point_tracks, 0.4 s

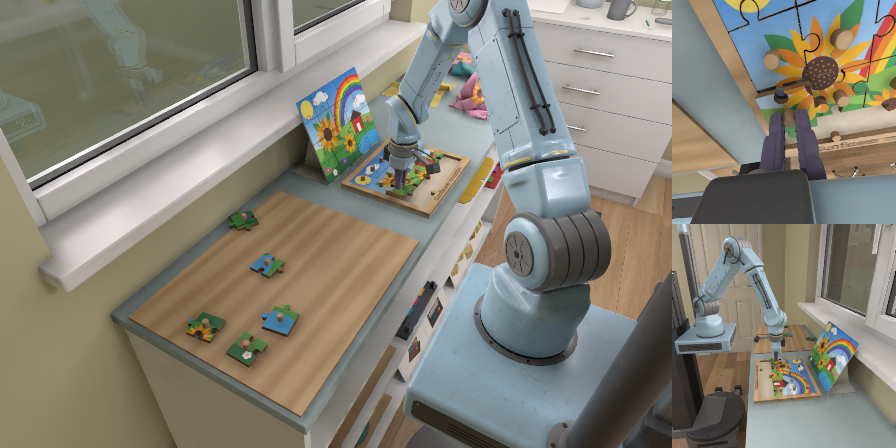R 155 -101 1159, -1 78 63, 58 -51 64, 11. Base. Camera 1504, 0 -77 -63
0: (403.0, 138.3, 1.084)
1: (395.1, 184.7, 1.149)
2: (401.2, 179.0, 1.169)
base: (0.000, 0.000, 0.000)

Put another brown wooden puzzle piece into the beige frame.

0: (403.3, 140.0, 1.085)
1: (395.8, 185.8, 1.152)
2: (401.2, 180.9, 1.169)
